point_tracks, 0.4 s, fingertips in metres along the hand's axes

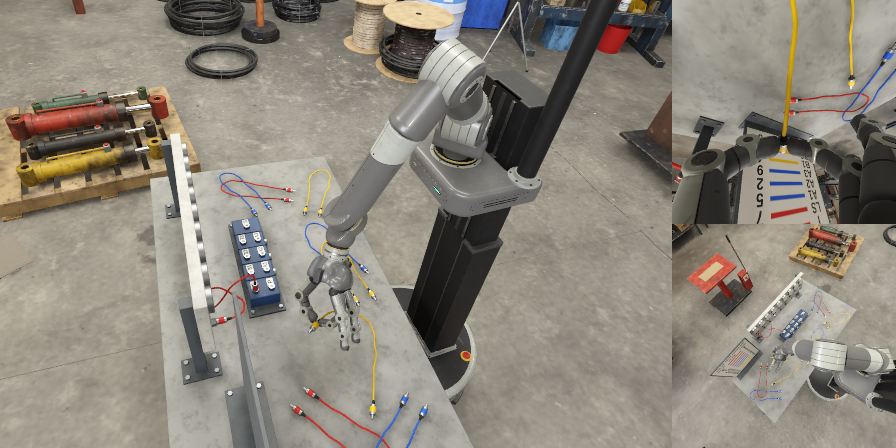R -46 245 1146, -25 95 21, 83 31 -45, 8, tips 0 -17 158, 30 97 175, 0 14 161, -30 99 174. Base. Camera 1989, 8 -72 -69
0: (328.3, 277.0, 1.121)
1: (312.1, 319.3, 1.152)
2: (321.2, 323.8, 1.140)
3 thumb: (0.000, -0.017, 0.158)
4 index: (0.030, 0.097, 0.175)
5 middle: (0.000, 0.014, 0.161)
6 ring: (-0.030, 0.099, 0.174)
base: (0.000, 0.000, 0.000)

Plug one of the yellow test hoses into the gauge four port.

0: (300.5, 247.7, 1.168)
1: (282.4, 286.4, 1.205)
2: (286.8, 290.4, 1.192)
3 thumb: (0.000, -0.002, 0.148)
4 index: (0.030, 0.100, 0.173)
5 middle: (0.000, -0.009, 0.147)
